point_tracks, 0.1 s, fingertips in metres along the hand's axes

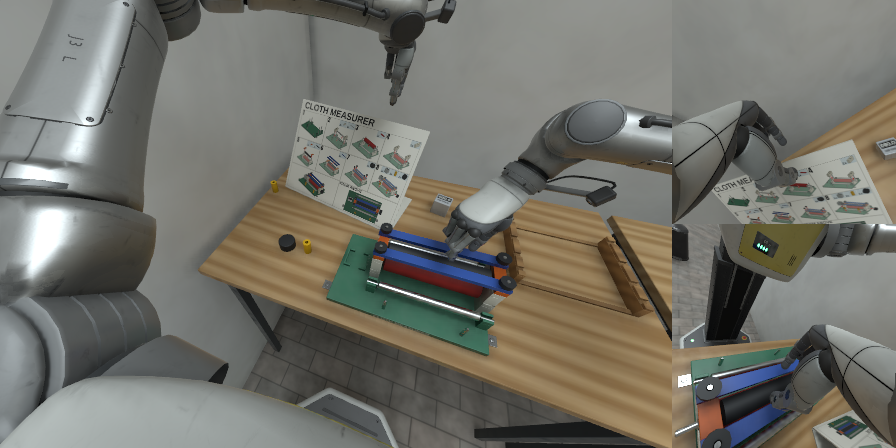R 256 54 463, 0 68 73, -92 28 -26, 24, tips 14 23 134, 16 79 135, 7 47 80, -11 43 71. L 149 -319 570, 0 68 73, -35 69 -64, 24, tips 14 -23 134, 16 -79 136, 7 -47 80, -11 -43 71. Base. Camera 544, 0 -68 -73
0: (492.7, 205.6, 0.376)
1: (471.7, 246.6, 0.469)
2: (454.4, 253.5, 0.458)
3 thumb: (0.014, 0.023, 0.134)
4 index: (0.016, 0.079, 0.135)
5 middle: (0.007, 0.047, 0.080)
6 ring: (-0.011, 0.043, 0.071)
10: (406.6, 30.5, 0.482)
11: (394.1, 96.4, 0.556)
12: (397.3, 90.5, 0.584)
13 thumb: (0.014, -0.023, 0.134)
14 index: (0.016, -0.079, 0.136)
15 middle: (0.007, -0.047, 0.080)
16 ring: (-0.011, -0.043, 0.071)
base: (0.000, 0.000, 0.000)

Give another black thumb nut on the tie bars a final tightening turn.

0: (459.3, 194.6, 0.394)
1: (445.2, 235.7, 0.488)
2: (428.1, 242.3, 0.477)
6 ring: (-0.011, 0.044, 0.071)
10: (406.6, 30.2, 0.481)
11: (394.1, 96.3, 0.555)
12: (397.3, 90.4, 0.583)
13 thumb: (0.014, -0.022, 0.134)
14 index: (0.016, -0.079, 0.135)
15 middle: (0.007, -0.047, 0.079)
